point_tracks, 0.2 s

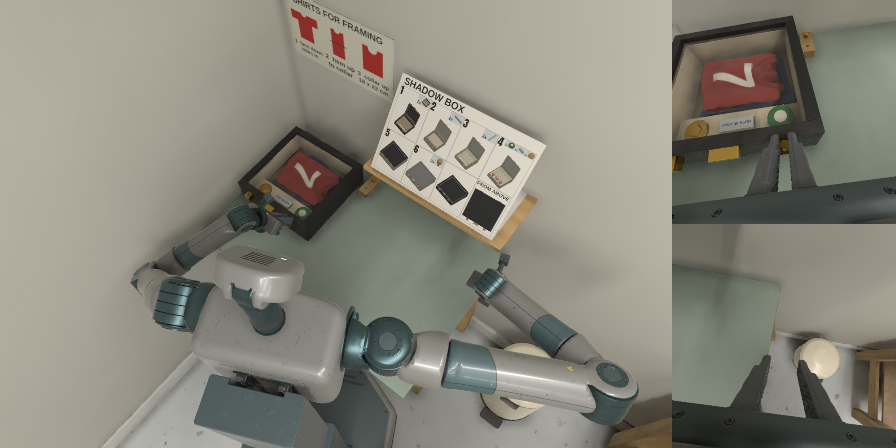R 465 212 1454, 30 22 93, 78 50 -37, 42. L -172 -17 1701, 43 0 90, 77 52 -37, 14. Base. Camera 1565, -9 -49 -87
0: (490.6, 290.1, 1.343)
1: (481.3, 288.1, 1.466)
2: (500.0, 299.6, 1.443)
10: (266.7, 217.9, 1.593)
11: (289.4, 220.6, 1.695)
12: (282.4, 215.6, 1.707)
base: (0.000, 0.000, 0.000)

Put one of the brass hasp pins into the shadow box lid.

0: (490.5, 289.9, 1.343)
1: (481.3, 288.0, 1.466)
2: (499.9, 299.5, 1.443)
10: (267.6, 219.1, 1.601)
11: (288.7, 221.1, 1.706)
12: (284.5, 218.1, 1.713)
